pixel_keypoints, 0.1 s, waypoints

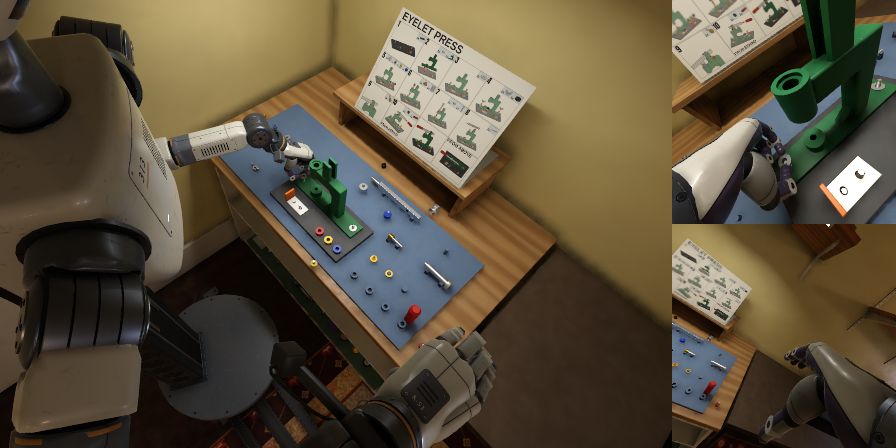R 112 178 458, 23 31 92, 77 -64 3, 96, tips 15 -12 123, 21 106 124, 4 106 125, -13 107 122, -28 104 102. L -99 -144 1141, 5 67 74, -89 36 -27, 7, tips 18 -31 107, 18 -62 108, 7 -45 65, -10 -42 57, -22 -41 52. Base. Camera 961, 5 -52 -86

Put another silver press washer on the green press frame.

R587722503553758503624667500t500500500i500500500m500500500r500500500l500500500 L462383505464431506470429504t500499498i500504497m500500500r500501500l500500500 B500500500
